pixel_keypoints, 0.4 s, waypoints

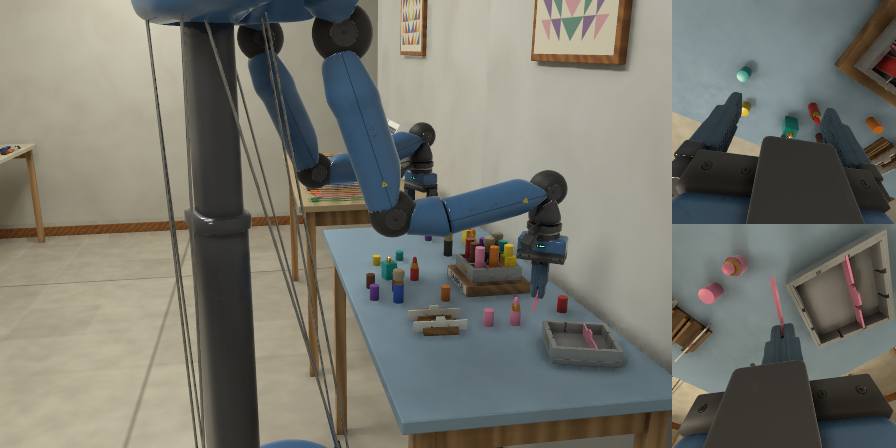R 431 142 1330, 0 96 28, 89 12 -43, 2. L 241 -30 1792, 1 96 27, 46 24 -86, 94. Base. Camera 625, -1 -96 -27

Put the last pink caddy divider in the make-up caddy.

R738557478728638475736638481 L583422500 B500500500
